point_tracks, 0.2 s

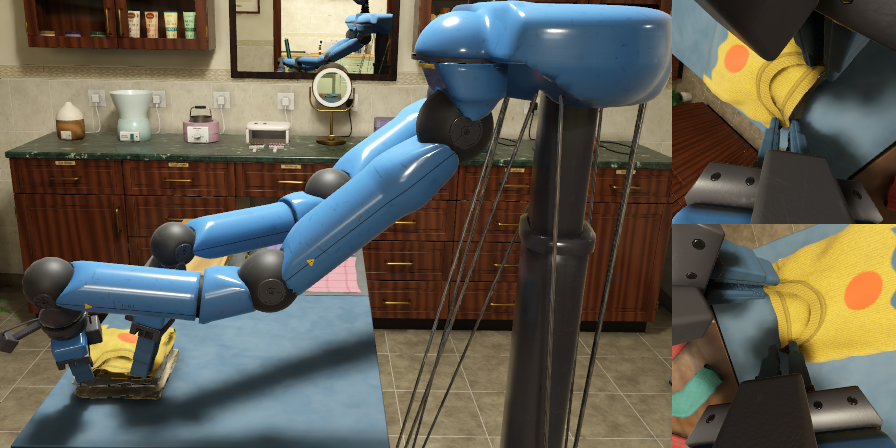R -329 242 1140, -29 93 22, 6 -21 98, 16. L -428 246 1134, -5 72 70, 31 67 -67, 16. Base. Camera 644, 2 -95 -30
0: (158.4, 301.0, 1.114)
1: (138.0, 369.3, 1.122)
2: (145.3, 360.5, 1.157)
10: (66.0, 324.8, 1.051)
11: (83.2, 376.6, 1.122)
12: (82.1, 359.3, 1.146)
base: (0.000, 0.000, 0.000)

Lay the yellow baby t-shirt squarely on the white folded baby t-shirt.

0: (157.8, 299.9, 1.109)
1: (136.7, 368.6, 1.116)
2: (144.0, 360.0, 1.151)
10: (65.2, 324.7, 1.045)
11: (82.5, 376.7, 1.117)
12: (81.4, 359.4, 1.141)
